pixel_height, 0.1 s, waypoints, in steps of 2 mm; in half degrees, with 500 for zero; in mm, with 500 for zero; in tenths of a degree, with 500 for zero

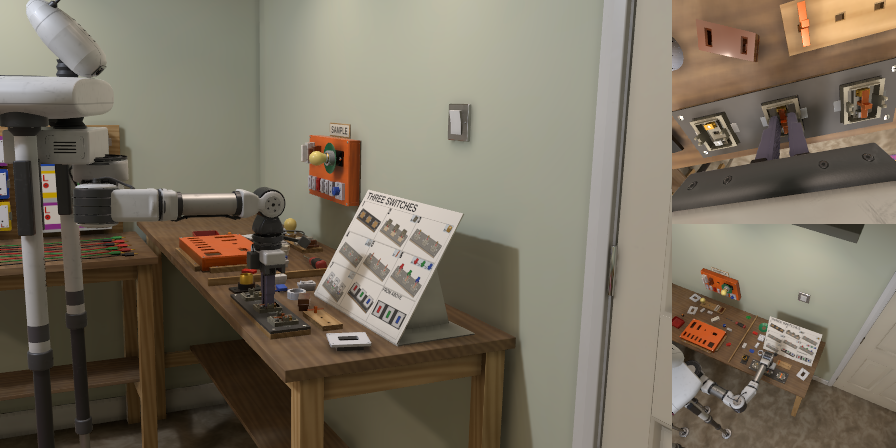R -150 457 1618, 0 100 0, 39 0 -92, 12. Base. Camera 1348, 0 17 99, 100 -1 0

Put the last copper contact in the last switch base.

R271290455500500500500 B500500500
